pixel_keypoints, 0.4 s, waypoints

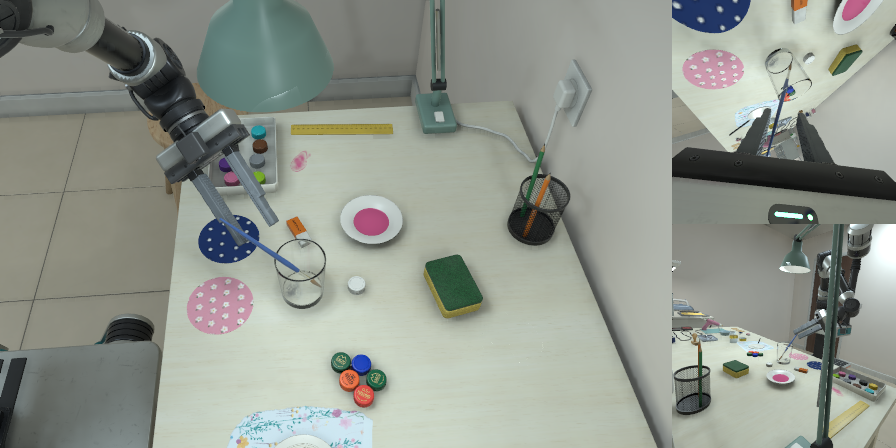R -120 5 860, 54 84 4, 82 -52 -25, 45. Camera 824, 0 -62 -78

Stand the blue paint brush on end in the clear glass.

R346328491366459495417404485
